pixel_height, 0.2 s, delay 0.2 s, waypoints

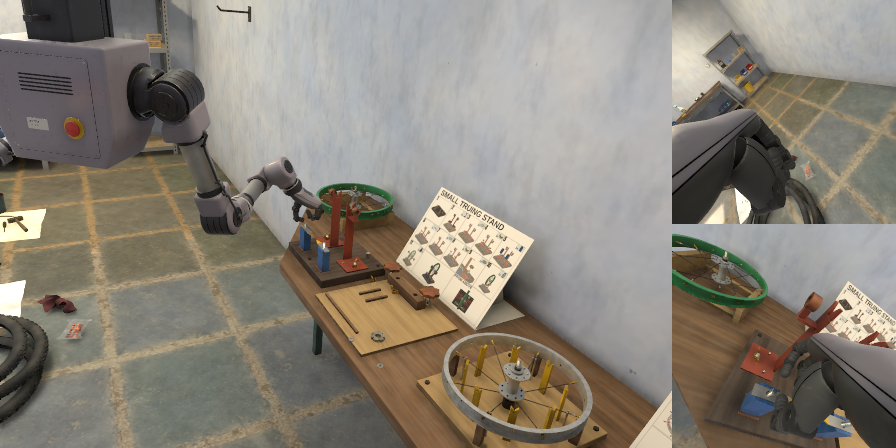R -52 737 1572, -2 100 3, 96 2 27, 11, tips 16 28 108, 23 66 110, 5 43 74, -11 40 66, -27 38 59. L -887 588 1685, 0 100 0, 17 0 -99, 0, tips 21 -44 81, 20 -47 125, 5 -44 74, -11 -40 66, -27 -38 60. Base. Camera 871, 3 42 90, 100 -6 0

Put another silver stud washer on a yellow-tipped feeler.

R306222137500501501501t500499500i500500500m500500500r500501500l500500500 L065155282500501500500t500500500i500499500m500500500r500500500l500501500 B500500500
